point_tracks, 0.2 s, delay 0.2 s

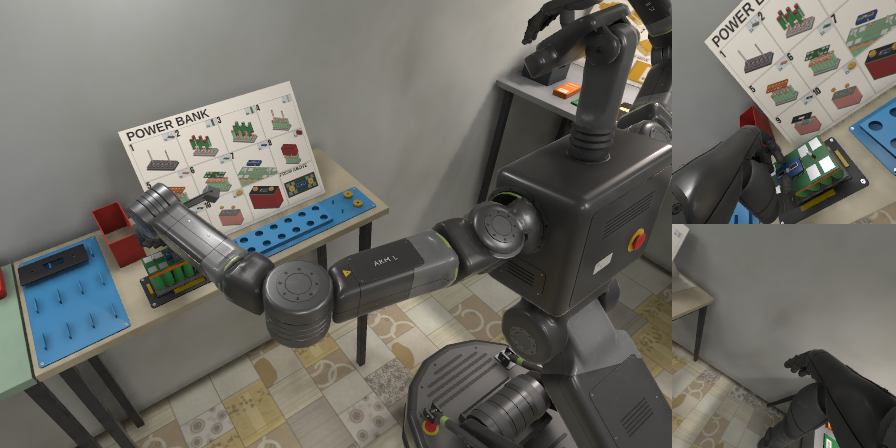R 503 -422 1072, 2 74 67, -56 -55 62, 96, tips 15 -12 123, 21 106 124, 4 106 125, -13 107 122, -28 104 102. L -342 58 949, 2 74 67, 58 54 -61, 9, tips 17 -29 107, 18 -63 108, 6 -43 68, -10 -41 60, -21 -40 55. Base. Camera 761, -2 -74 -67
0: (562.7, -9.4, 0.991)
1: (568.0, 53.2, 1.036)
2: (526.4, 38.2, 1.108)
3: (0.015, -0.012, 0.123)
4: (0.021, 0.106, 0.124)
5: (0.004, 0.106, 0.125)
6: (-0.013, 0.107, 0.122)
7: (-0.028, 0.104, 0.102)
10: (156.0, 207.2, 0.868)
11: (175.0, 254.7, 0.940)
12: (170.0, 246.7, 0.958)
13: (0.017, -0.029, 0.107)
14: (0.018, -0.063, 0.108)
15: (0.006, -0.043, 0.068)
16: (-0.010, -0.041, 0.060)
17: (-0.021, -0.040, 0.055)
base: (0.000, 0.000, 0.000)

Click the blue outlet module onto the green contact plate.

0: (562.9, -9.4, 0.991)
1: (568.1, 53.2, 1.036)
2: (526.5, 38.2, 1.108)
10: (155.9, 205.2, 0.866)
11: (174.2, 251.8, 0.941)
12: (170.6, 245.9, 0.954)
13: (0.018, -0.034, 0.106)
14: (0.018, -0.058, 0.108)
15: (0.006, -0.044, 0.074)
16: (-0.010, -0.040, 0.066)
17: (-0.021, -0.039, 0.059)
